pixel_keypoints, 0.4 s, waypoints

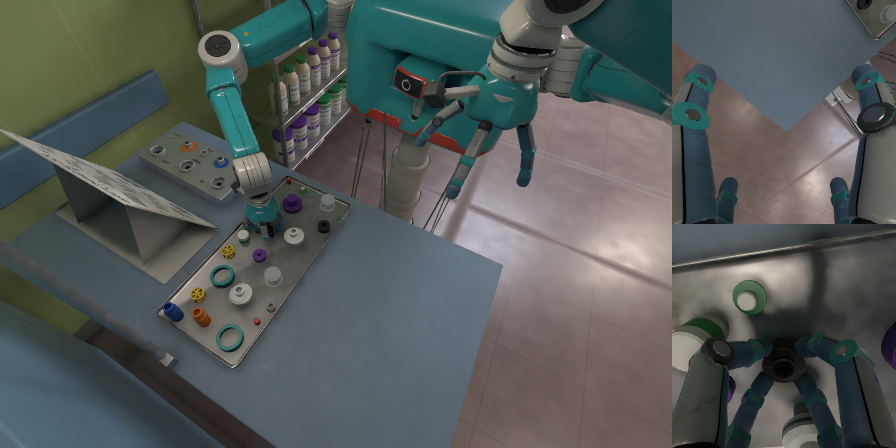R -184 14 854, -3 59 80, 99 -8 10, 30, tips 0 -22 123, 22 0 123, 0 22 123, -22 0 123. L 188 -92 447, -3 59 80, -85 -43 29, 126, tips 0 73 123, 73 0 123, 0 -73 123, -73 0 123. Base. Camera 1578, 3 -59 -81

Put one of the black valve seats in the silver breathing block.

R420445464420493469434491467t500511495i483500492m500483492r517500492 Lt500500500 B500500500
